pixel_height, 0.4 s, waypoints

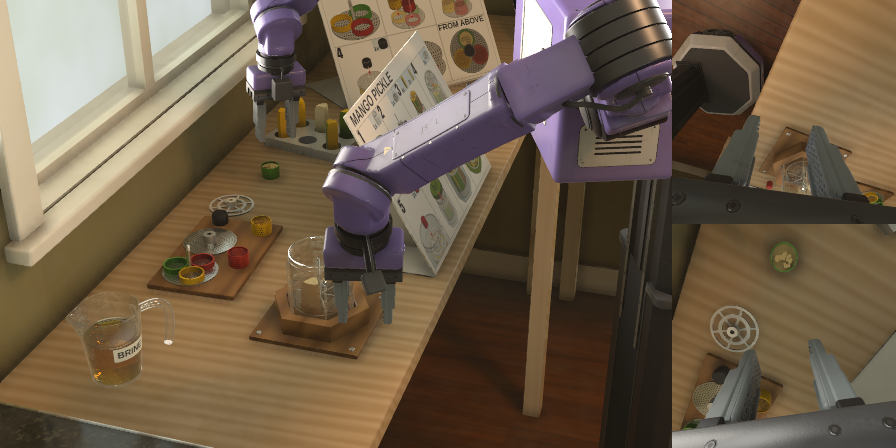R -129 810 1821, -6 100 3, 94 5 34, 47. L 18 777 1184, 1 98 21, -100 -1 8, 46. Base. Camera 944, -1 48 88, 100 3 0

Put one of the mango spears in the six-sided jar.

R280104125496597501500 L365309167500500500500 B500500500
